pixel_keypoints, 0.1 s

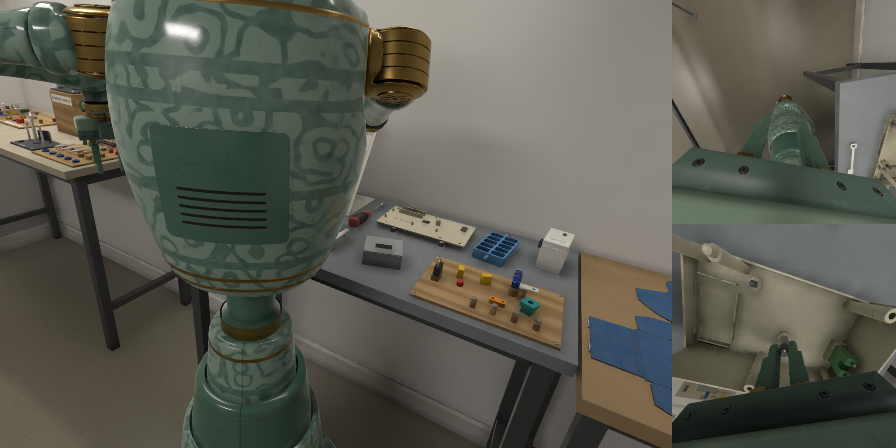R -187 -108 1177, -7 91 42, -99 -10 4, 12. L -545 -138 941, -7 91 42, 80 -20 57, 38. Base. Camera 1332, 7 -91 -42

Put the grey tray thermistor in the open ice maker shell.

R438395505441452506435452505 L268339500 B500500500
